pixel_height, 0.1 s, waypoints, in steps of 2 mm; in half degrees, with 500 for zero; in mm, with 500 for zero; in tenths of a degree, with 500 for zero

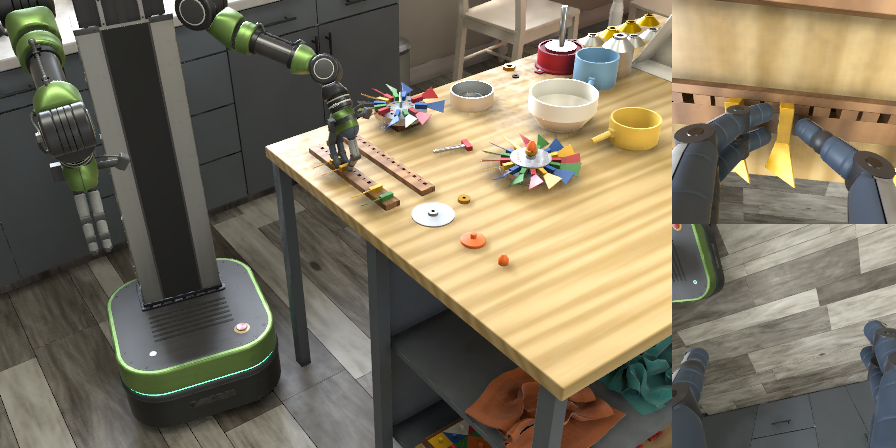R -480 765 1157, 0 100 0, 35 0 -94, 126, tips 0 -75 146, 12 74 147, -12 74 147. L -33 974 1695, -2 100 3, 54 3 -84, 19, tips 0 18 145, 12 -17 147, -12 -18 146. Base. Camera 1810, -3 56 82, 100 6 0

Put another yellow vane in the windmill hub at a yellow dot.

R095222523500500500500 L344161419501501500491t500495500i500504500m500503500 B500500499
